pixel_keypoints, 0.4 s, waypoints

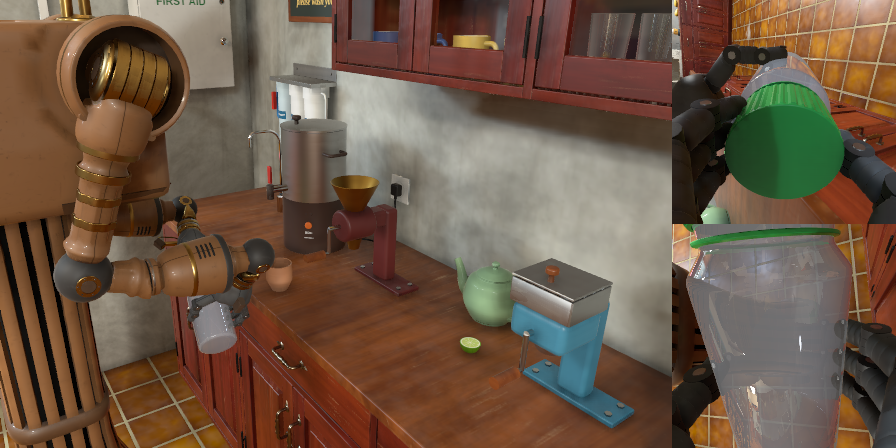R -292 219 1323, -53 65 55, 78 10 62, 80, tips 0 -52 145, 23 46 146, 0 45 146, -23 45 146. L -334 137 1383, 35 76 -55, -32 65 69, 69, tips 0 44 145, 23 -36 147, 0 -43 147, -23 -37 147. Camera 704, 1 -93 -36

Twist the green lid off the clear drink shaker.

R398592500361636504393636497t500532496i500481498m500481498r500481498 L356525502354591483378569519t500470494i500516497m500517498r500517497
